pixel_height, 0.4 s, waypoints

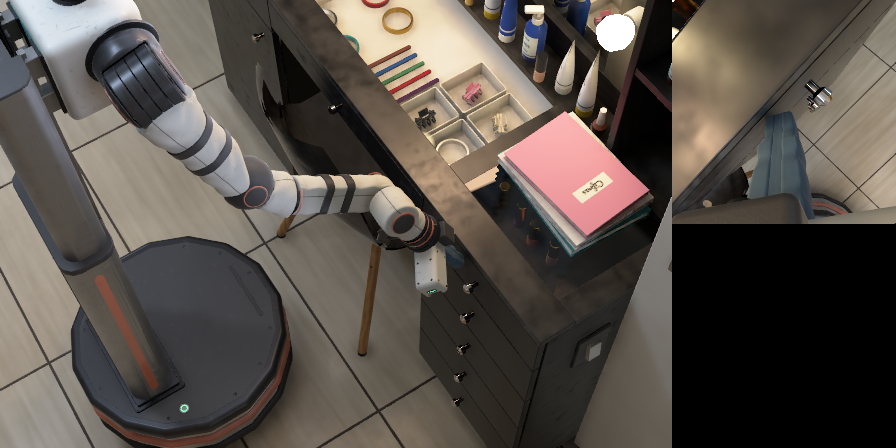R 125 1809 963, 53 85 0, 0 0 -100, 0. Camera 1888, -4 86 50, 100 5 0

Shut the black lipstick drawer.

R451261081500500500500
